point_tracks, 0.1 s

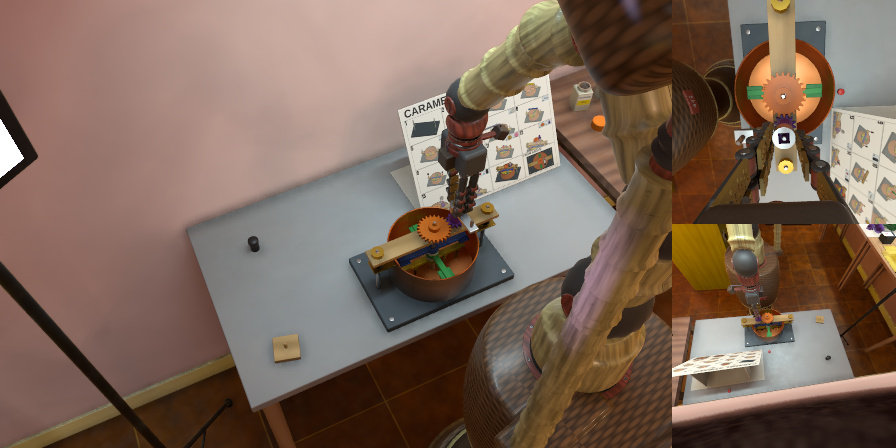R 258 -50 1319, 8 62 78, -41 -69 59, 29. Camera 2067, -7 -61 -79
0: (461.0, 159.9, 1.225)
1: (462.7, 207.3, 1.304)
2: (450.6, 191.7, 1.333)

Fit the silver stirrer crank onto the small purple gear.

0: (460.6, 161.8, 1.229)
1: (461.6, 207.9, 1.310)
2: (451.0, 194.2, 1.336)
